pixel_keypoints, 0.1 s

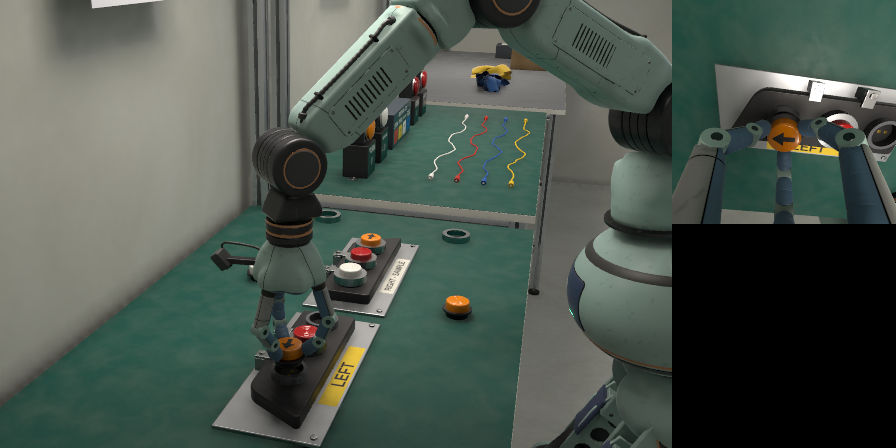R -62 159 995, -2 94 34, 62 -26 74, 34, tips 0 -25 146, 22 13 146, -21 12 145. Base. Camera 1368, 1 -94 -34

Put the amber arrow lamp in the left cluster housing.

R453561502443692508462675497t500511496i488491494m510494496
